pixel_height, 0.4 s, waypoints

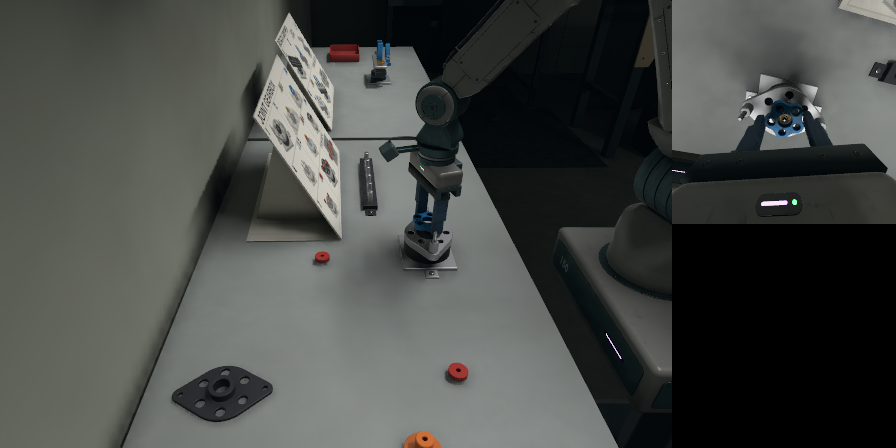R 166 481 752, -1 100 0, -30 0 95, 54. Camera 563, -1 55 84, 100 1 0

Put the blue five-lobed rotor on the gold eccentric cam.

R428222073500500500490
